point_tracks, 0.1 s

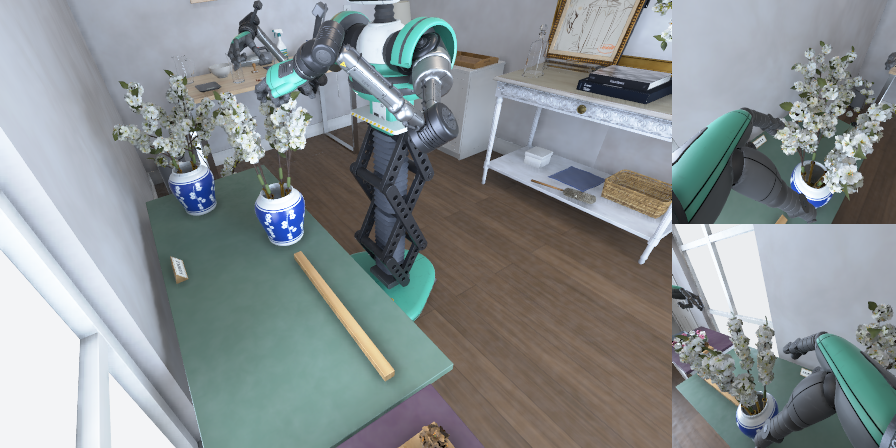R -302 -584 1246, 50 86 -11, -69 32 -65, 96, tips 15 -12 123, 24 105 124, 7 106 125, -10 40 66, -22 39 60. L -117 -314 852, 1 22 98, 100 1 -1, 96, tips 19 11 124, 23 -106 124, 6 -106 125, -10 -40 67, -21 -39 61. Base. Camera 1591, -9 -80 -60
0: (235.0, 33.1, 1.259)
1: (264.0, 59.8, 1.283)
2: (236.5, 60.1, 1.208)
3: (0.015, -0.012, 0.123)
4: (0.024, 0.105, 0.124)
5: (0.007, 0.106, 0.125)
6: (-0.010, 0.040, 0.066)
7: (-0.022, 0.039, 0.060)
10: (278.9, 61.9, 0.734)
11: (310.7, 94.9, 0.851)
12: (263.4, 94.6, 0.852)
13: (0.019, 0.011, 0.124)
14: (0.023, -0.106, 0.124)
15: (0.006, -0.106, 0.125)
16: (-0.010, -0.040, 0.067)
17: (-0.021, -0.039, 0.061)
base: (0.000, 0.000, 0.000)

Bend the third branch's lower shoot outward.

0: (234.9, 33.9, 1.259)
1: (263.8, 60.3, 1.282)
2: (236.1, 60.6, 1.207)
3: (0.015, -0.006, 0.124)
4: (0.024, 0.101, 0.125)
5: (0.007, 0.102, 0.125)
7: (-0.021, 0.039, 0.059)
10: (278.0, 62.6, 0.734)
11: (310.0, 95.6, 0.850)
12: (262.7, 95.9, 0.851)
13: (0.015, 0.006, 0.125)
14: (0.023, -0.100, 0.125)
15: (0.006, -0.101, 0.125)
16: (-0.010, -0.040, 0.066)
17: (-0.020, -0.039, 0.060)
